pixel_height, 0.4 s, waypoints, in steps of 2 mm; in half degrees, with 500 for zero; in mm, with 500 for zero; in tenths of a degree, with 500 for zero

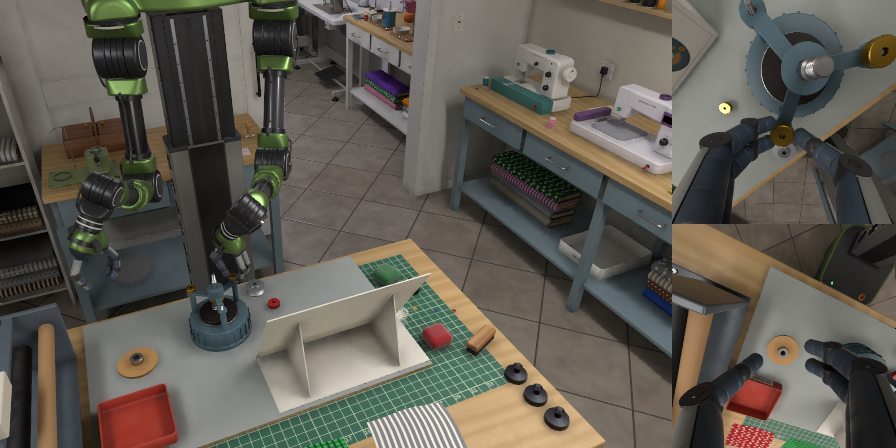R -596 886 1095, 0 100 1, 60 -1 80, 45, tips 0 -32 145, 12 30 146, -12 30 146. L -287 966 1212, -1 100 -1, -91 0 41, 18, tips 0 18 146, 12 -17 147, -12 -17 147. Base. Camera 1971, 0 55 83, 100 0 0

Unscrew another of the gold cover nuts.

R098278542500500500501t500500500i500500500m500500500 L232274502501498499483t500489495i500510496m500509496 B500500500
